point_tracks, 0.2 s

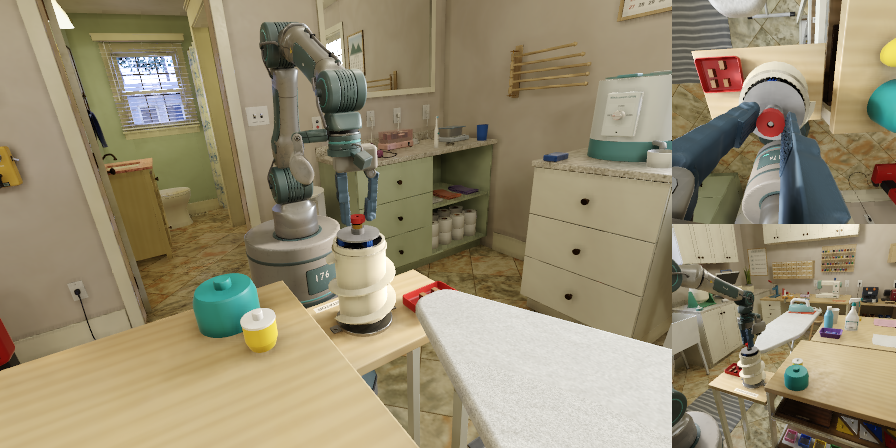R 29 -12 696, 8 94 34, -99 12 -11, 32. Camera 481, -9 -94 -34
0: (344.7, 160.1, 0.655)
1: (360.7, 215.9, 0.699)
2: (336.6, 218.9, 0.693)

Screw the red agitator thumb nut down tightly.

0: (343.8, 159.5, 0.659)
1: (358.5, 215.9, 0.697)
2: (338.4, 217.2, 0.701)
